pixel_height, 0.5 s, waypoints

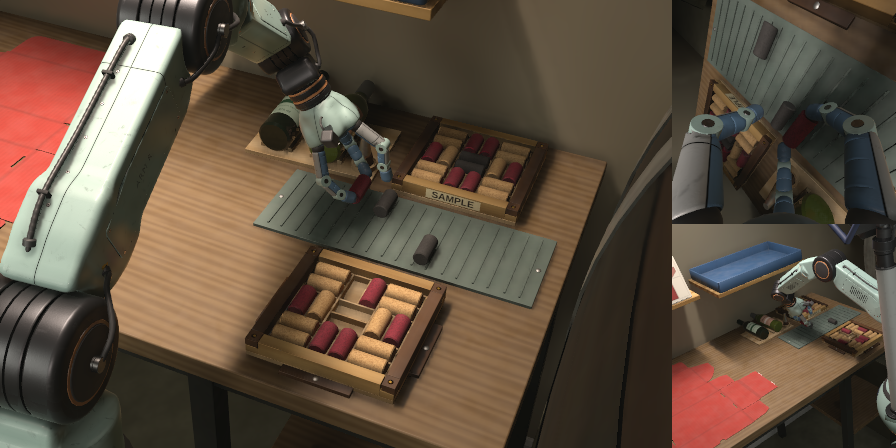R 71 844 1166, 54 82 -18, -75 57 35, 56, tips 0 -35 147, 31 18 147, -32 18 147. Base. Camera 915, 2 62 78, 100 -3 0

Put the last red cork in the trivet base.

R365220074511498509497t500500500i498500500m504499500 B500500500
